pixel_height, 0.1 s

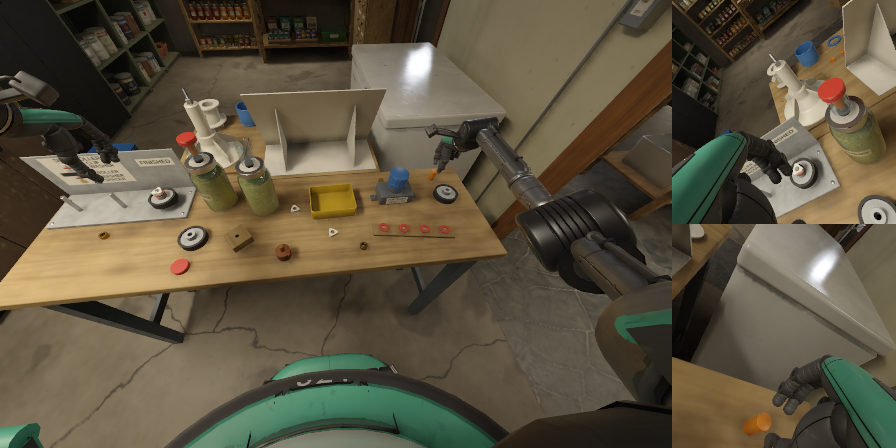R 356 492 612, 1 100 0, 19 -1 98, 26, tips 15 27 124, 24 68 125, 6 67 125, -9 40 66, -21 39 60. L -455 291 351, 0 100 0, 21 0 -98, 45, tips 15 -17 124, 23 -76 125, 6 -77 125, -10 -40 66, -21 -39 60. Base. Camera 557, 1 81 59, 100 -1 0

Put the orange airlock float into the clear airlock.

R436166056501500501501t500500500i500500500m500500500r500500500l500500500 L101165266500500500501t500500500i500500500m500500500r500500500l500500500 B500500500
